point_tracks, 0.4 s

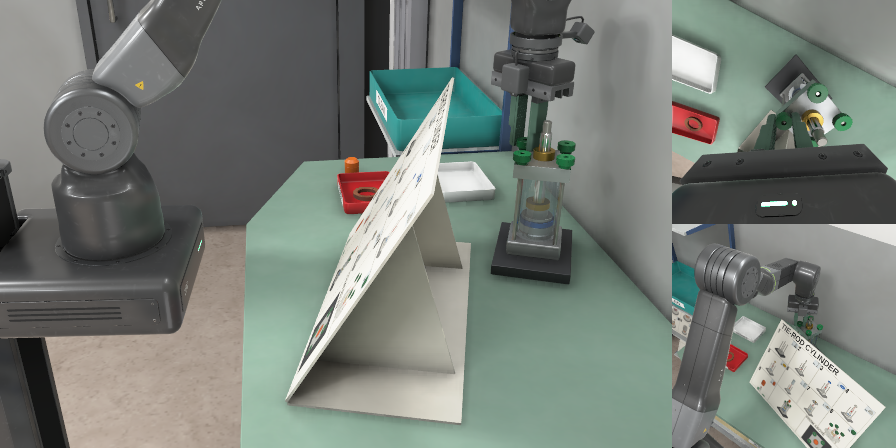R 276 -123 1058, 1 90 43, 56 35 -75, 22. Base. Camera 531, -2 -90 -44
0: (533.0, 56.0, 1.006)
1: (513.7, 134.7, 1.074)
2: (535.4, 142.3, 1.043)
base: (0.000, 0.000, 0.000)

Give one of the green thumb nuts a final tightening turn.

0: (532.5, 55.8, 1.006)
1: (509.6, 133.2, 1.080)
2: (538.6, 143.6, 1.037)
